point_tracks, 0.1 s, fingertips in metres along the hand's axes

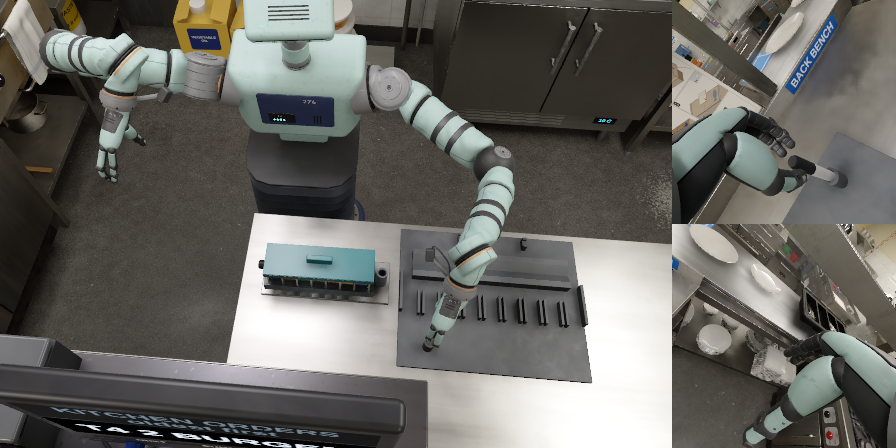R -416 -128 1095, 0 50 87, -45 78 -45, 81, tips 13 -10 103, 18 89 104, 3 90 105. L 212 221 1156, 0 50 87, 38 -80 46, 25, tips 13 -21 104, 20 -59 105, 5 -58 105. Base. Camera 1249, 0 -50 -87
0: (104.6, 119.1, 0.990)
1: (141.5, 141.0, 1.117)
2: (110.4, 177.5, 1.072)
3 thumb: (0.013, -0.010, 0.103)
4 index: (0.018, 0.089, 0.104)
5 middle: (0.003, 0.090, 0.105)
10: (445.3, 307.1, 1.052)
11: (438.5, 318.4, 1.167)
12: (432.3, 337.5, 1.146)
13 thumb: (0.013, -0.021, 0.104)
14 index: (0.020, -0.059, 0.105)
15 middle: (0.005, -0.058, 0.105)
base: (0.000, 0.000, 0.000)

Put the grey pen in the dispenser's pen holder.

0: (104.5, 119.0, 0.990)
1: (141.5, 140.9, 1.117)
2: (110.4, 177.4, 1.072)
10: (444.3, 308.9, 1.063)
11: (437.5, 320.6, 1.177)
12: (431.7, 338.2, 1.157)
13 thumb: (0.013, -0.022, 0.104)
14 index: (0.019, -0.059, 0.105)
15 middle: (0.006, -0.058, 0.105)
